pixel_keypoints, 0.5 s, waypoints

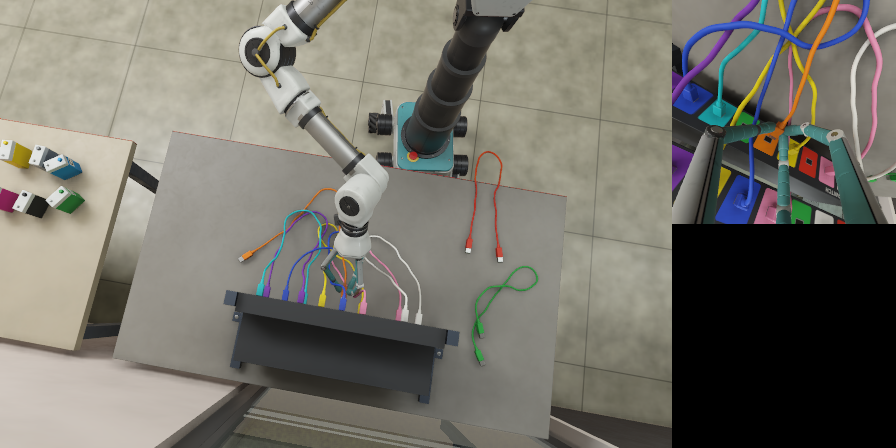R 31 166 1123, -5 76 65, 99 9 -4, 7, tips 0 -20 198, 5 2 198, -4 2 197. Base. Camera 1218, 0 -20 -98

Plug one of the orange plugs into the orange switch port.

R511561495502609497515611496t500520493i489483492m510486493 B500500500
